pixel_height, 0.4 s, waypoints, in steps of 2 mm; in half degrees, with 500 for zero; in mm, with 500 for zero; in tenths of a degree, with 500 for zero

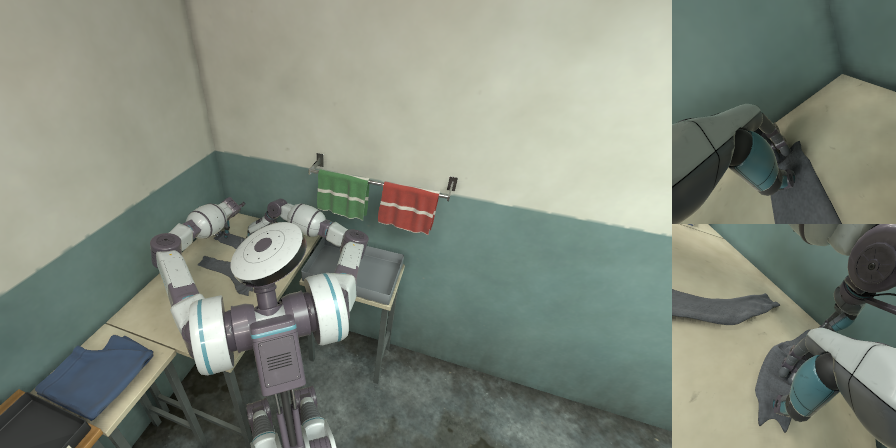R -403 1272 1538, 0 100 0, -100 0 4, 30, tips 21 32 153, 30 85 154, 6 81 154. L -622 1271 1622, 0 100 0, 90 0 -43, 25, tips 21 -34 154, 30 -80 155, 6 -80 155. Base. Camera 2093, 0 59 80, 100 -1 0

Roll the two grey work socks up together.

R258243409500500500488t500506500i500493500m500492500 L221233409500500500485t500492500i500510500m500509500 B500500500
